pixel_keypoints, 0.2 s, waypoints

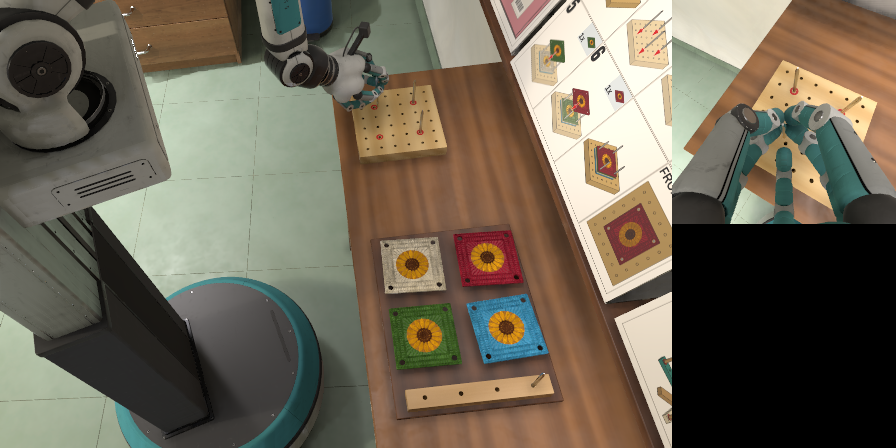R 85 -298 1155, 67 -4 74, -7 99 12, 24, tips 0 -12 147, 13 -5 147, 6 6 147, -23 31 147, -10 -3 148. Camera 1755, -6 -52 -85

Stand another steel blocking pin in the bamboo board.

R499272519536274520535295519t500501500i500500500m496494496r500500500l508503496
